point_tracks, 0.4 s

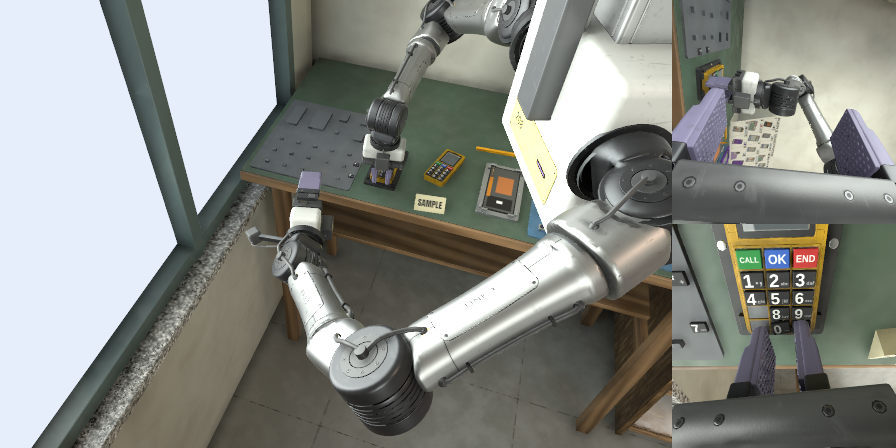R 111 -119 1310, -1 67 74, 99 13 -10, 21. L -48 -51 1047, 9 -74 67, 1 -67 -74, 94. Base. Camera 1787, 1 -67 -74
0: (384.6, 135.2, 1.221)
1: (372.3, 173.1, 1.313)
2: (388.9, 175.1, 1.308)
10: (302.8, 243.5, 0.967)
11: (310.0, 175.1, 1.005)
12: (311.1, 216.5, 1.089)
base: (0.000, 0.000, 0.000)

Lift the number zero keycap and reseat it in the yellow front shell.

0: (384.7, 135.3, 1.221)
1: (374.6, 173.4, 1.312)
2: (386.7, 174.8, 1.309)
